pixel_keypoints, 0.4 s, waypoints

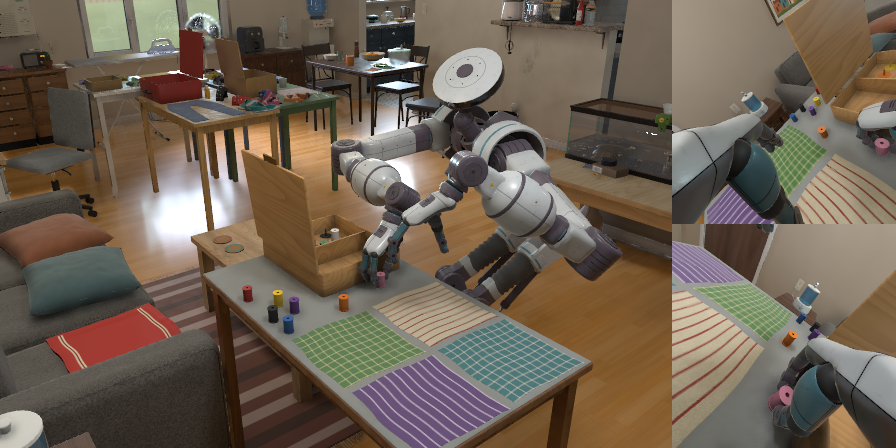R 134 161 1841, 3 92 40, -77 27 -57, 21, tips 21 36 153, 30 79 154, 6 77 154. L 217 71 1575, 3 92 40, 97 -12 22, 119, tips 21 13 152, 30 -130 154, 6 -130 154. Base. Camera 915, -3 -92 -40

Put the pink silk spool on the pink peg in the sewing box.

R541483484545536483537540486t500502500i500498499m500500500
